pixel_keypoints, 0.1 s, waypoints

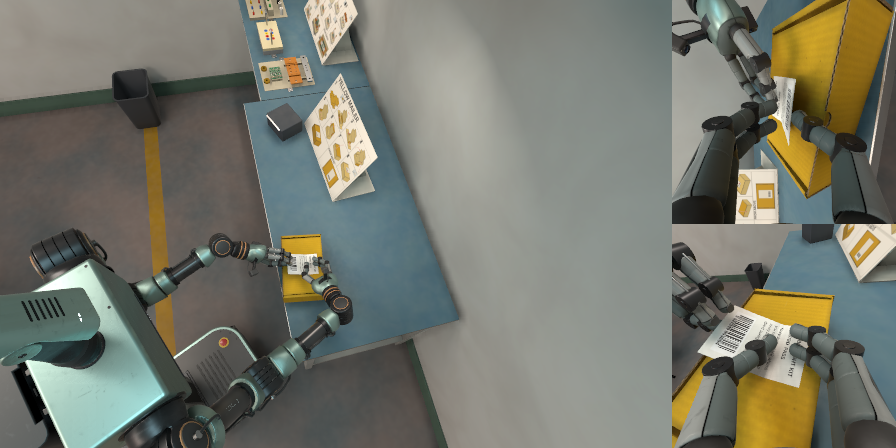R -86 142 1327, -45 -54 71, 89 -32 32, 12, tips 0 -16 146, 12 14 147, -12 13 146. L -174 133 1307, 84 28 47, -54 42 73, 14, tips 0 16 146, 12 -15 146, -12 -15 146. Base. Camera 2167, 8 -41 -91

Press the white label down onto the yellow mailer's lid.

R489592507469563505481556509i500500500m500531506 L417542500448556497450553503t500498498i500500500m500500500 B500500500
